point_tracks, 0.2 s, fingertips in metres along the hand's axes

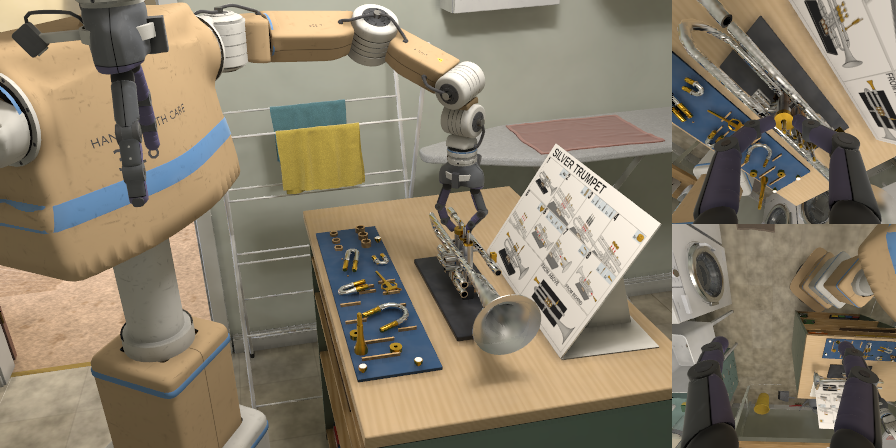R -186 -62 635, 6 89 44, -17 -43 89, 126, tips 0 -74 146, 0 74 147. L 261 5 1373, 6 89 45, 86 19 -48, 17, tips 0 17 145, 0 -17 146. Base. Camera 784, -6 -89 -44
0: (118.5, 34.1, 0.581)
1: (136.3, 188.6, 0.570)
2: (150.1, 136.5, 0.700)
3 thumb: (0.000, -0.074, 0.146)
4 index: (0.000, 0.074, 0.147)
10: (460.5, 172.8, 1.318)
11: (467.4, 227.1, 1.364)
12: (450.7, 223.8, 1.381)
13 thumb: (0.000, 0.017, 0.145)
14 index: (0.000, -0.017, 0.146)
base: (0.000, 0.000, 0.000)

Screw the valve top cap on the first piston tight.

0: (118.3, 34.1, 0.581)
1: (136.3, 188.7, 0.570)
2: (150.1, 136.5, 0.700)
10: (460.2, 172.7, 1.319)
11: (467.0, 227.3, 1.362)
12: (451.0, 223.6, 1.382)
13 thumb: (0.000, 0.019, 0.145)
